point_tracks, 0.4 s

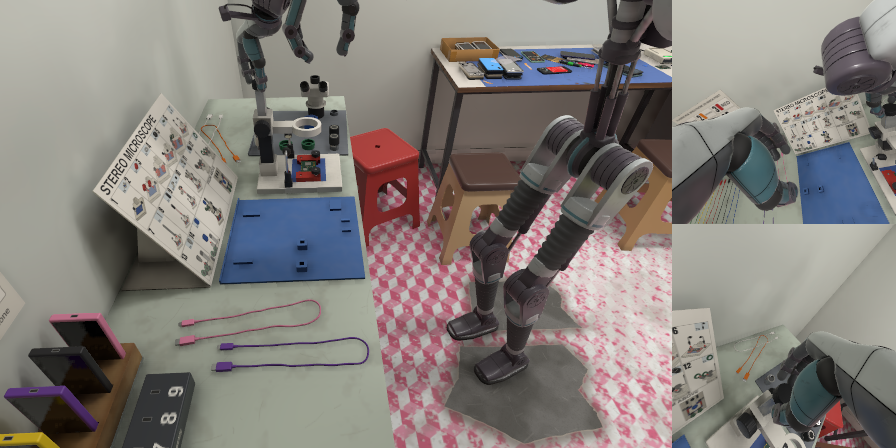R -198 -361 1014, 1 76 65, -44 -58 68, 39, tips 21 28 153, 34 87 154, 9 88 155. L -21 -316 724, 0 76 65, 94 -22 25, 47, tips 21 -24 153, 34 -92 155, 9 -92 154. Base. Camera 1478, -1 -76 -65
0: (248.9, 27.3, 0.935)
1: (259.5, 82.8, 0.994)
2: (252.2, 74.8, 1.034)
3: (0.021, 0.028, 0.153)
4: (0.034, 0.087, 0.154)
5: (0.009, 0.088, 0.155)
10: (321.3, -32.4, 0.645)
11: (340.7, 44.2, 0.732)
12: (304.9, 48.3, 0.715)
13: (0.021, -0.024, 0.153)
14: (0.034, -0.092, 0.155)
15: (0.009, -0.092, 0.154)
base: (0.000, 0.000, 0.000)

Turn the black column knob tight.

0: (248.9, 26.7, 0.936)
1: (259.5, 82.2, 0.995)
2: (252.3, 74.3, 1.034)
10: (321.5, -32.7, 0.646)
11: (340.9, 43.9, 0.732)
12: (305.1, 48.0, 0.715)
14: (0.034, -0.093, 0.155)
